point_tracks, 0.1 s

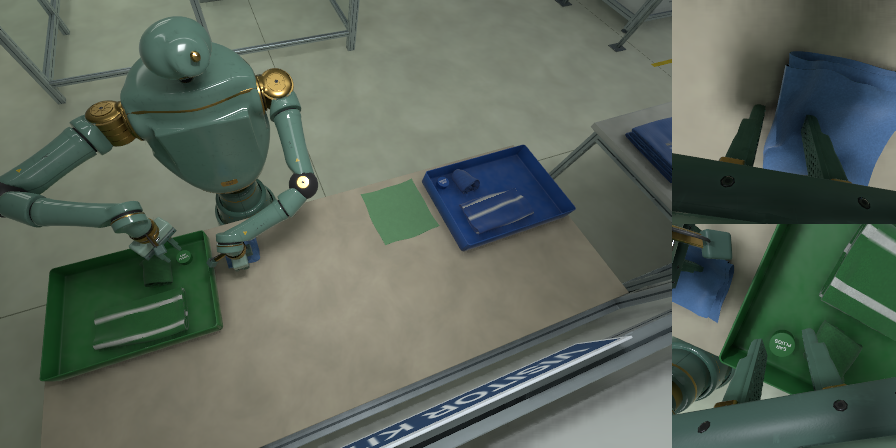R -513 90 945, 8 51 85, -51 76 -41, 36. L -341 138 1129, -6 40 92, -33 -87 36, 37. Base. Camera 1094, 4 -46 -89
0: (147.3, 233.2, 0.843)
1: (177.0, 244.9, 0.957)
2: (163.9, 259.1, 0.934)
10: (235.6, 249.9, 1.019)
11: (241.6, 253.3, 1.139)
12: (245.1, 267.2, 1.119)
base: (0.000, 0.000, 0.000)

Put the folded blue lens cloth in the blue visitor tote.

0: (147.2, 233.4, 0.843)
1: (176.9, 245.0, 0.956)
2: (163.9, 259.3, 0.934)
10: (235.7, 250.2, 1.022)
11: (241.9, 254.1, 1.141)
12: (245.0, 266.8, 1.123)
